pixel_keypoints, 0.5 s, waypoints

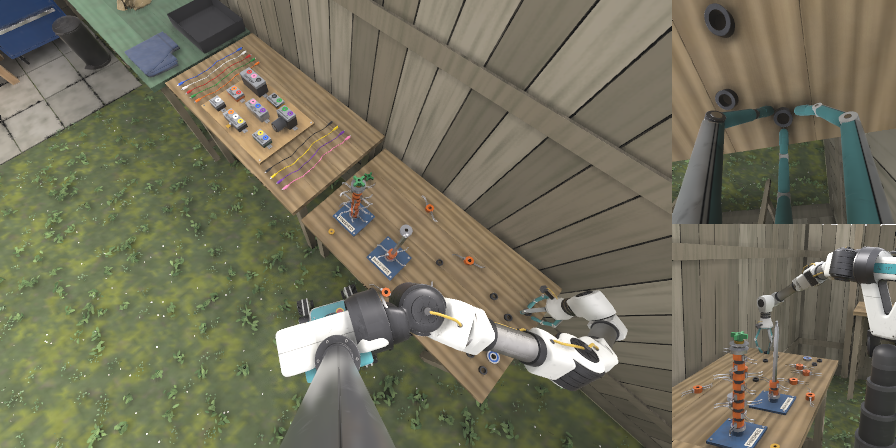R 821 376 1080, -1 41 91, 100 -2 2, 37, tips 0 -24 200, 22 13 200, -22 13 200. Base. Camera 1162, -1 -36 -93

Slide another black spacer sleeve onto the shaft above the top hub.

R712626501687630502694630501t500514496i483490495m517490495 B500500500
